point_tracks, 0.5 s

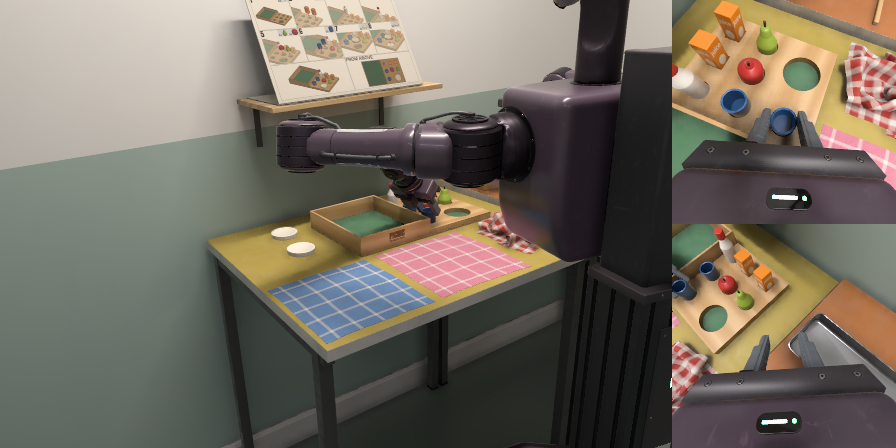R 449 -185 1610, -59 70 40, 19 -36 91, 41. L 242 -39 1442, 47 50 72, 76 19 -63, 37. Base. Camera 539, -6 -93 -35
0: (518.9, 127.6, 1.562)
1: (490.0, 162.2, 1.582)
2: (488.6, 156.8, 1.637)
10: (410.3, 182.4, 1.355)
11: (437.1, 209.8, 1.424)
12: (418.3, 206.0, 1.460)
base: (0.000, 0.000, 0.000)

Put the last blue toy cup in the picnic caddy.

0: (519.0, 127.6, 1.562)
1: (490.1, 162.2, 1.582)
2: (488.6, 156.8, 1.637)
10: (410.2, 183.8, 1.356)
11: (439.5, 211.7, 1.420)
12: (415.7, 206.9, 1.465)
